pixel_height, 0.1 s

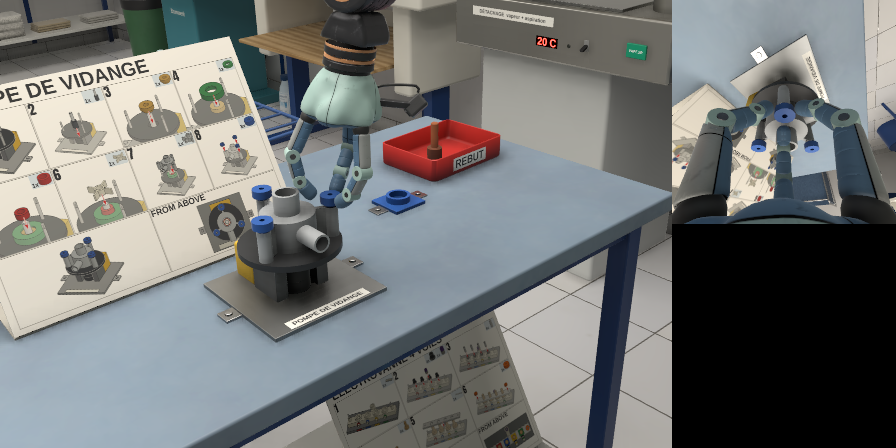R -28 382 873, -19 98 -5, -35 -11 -93, 30, tips 0 -23 147, 20 12 146, -20 11 147. Base. Camera 514, -2 44 90, 100 5 0

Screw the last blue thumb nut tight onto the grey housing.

R329190130511442503501t500501500i500500500m500500500
